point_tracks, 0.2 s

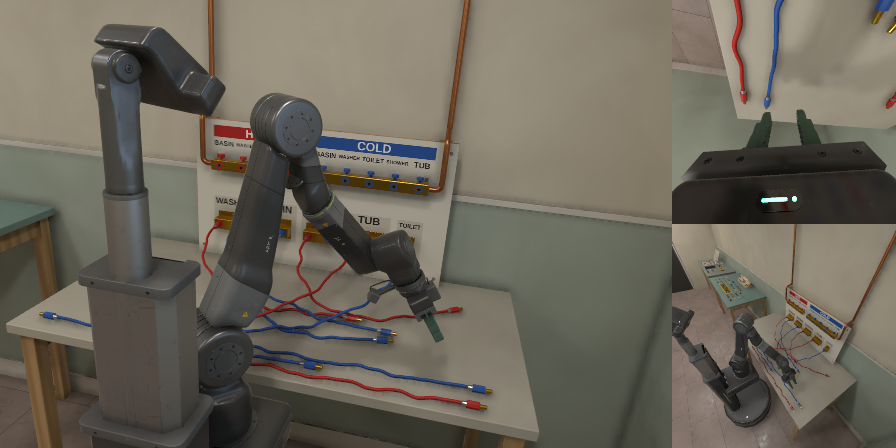R 224 241 1153, 45 83 33, -7 -34 94, 36. Base. Camera 1531, 6 -94 -34
0: (412.7, 287.8, 1.114)
1: (437.3, 336.1, 1.127)
2: (431.1, 323.1, 1.180)
base: (0.000, 0.000, 0.000)

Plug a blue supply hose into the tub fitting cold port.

0: (427.5, 298.2, 1.115)
1: (450.9, 349.0, 1.117)
2: (448.4, 335.5, 1.169)
